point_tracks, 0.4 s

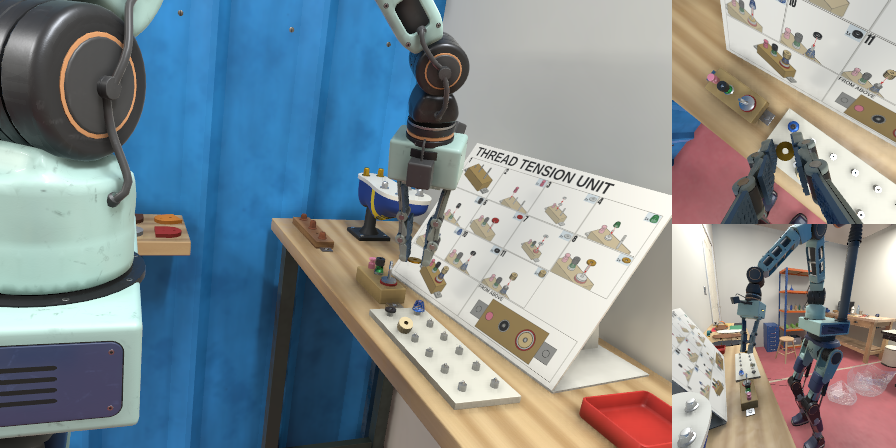R 122 37 853, -2 84 53, 94 20 -29, 21. Base. Camera 372, 12 -96 -27
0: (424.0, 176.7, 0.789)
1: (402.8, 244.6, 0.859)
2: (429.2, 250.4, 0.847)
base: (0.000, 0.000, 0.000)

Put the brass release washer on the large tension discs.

0: (402.3, 173.4, 0.872)
1: (390.9, 236.3, 0.941)
2: (402.6, 238.8, 0.935)
